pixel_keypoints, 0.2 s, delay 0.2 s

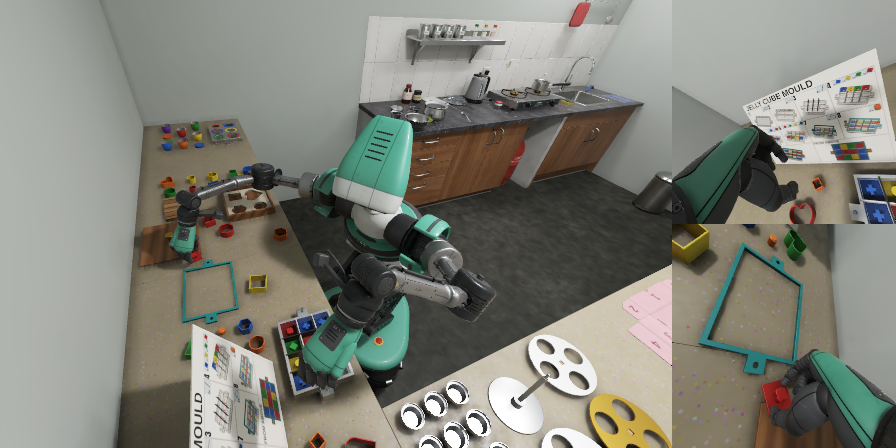R -522 110 1105, -18 51 84, -13 83 -54, 19, tips 15 23 124, 15 70 126, 7 43 74, -10 40 66, -21 39 60. L -32 272 566, -6 77 64, 67 -44 60, 17, tips 15 -25 124, 16 -69 125, 6 -43 74, -10 -40 66, -22 -39 59. Base. Camera 854, 7 -77 -64

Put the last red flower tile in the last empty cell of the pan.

R350520500359538497357548503t500507500i501491500m500500500r500500500l500500500 L484664500488706497476723503t500500500i500500500m500500499r500500500l500500500 B500500500
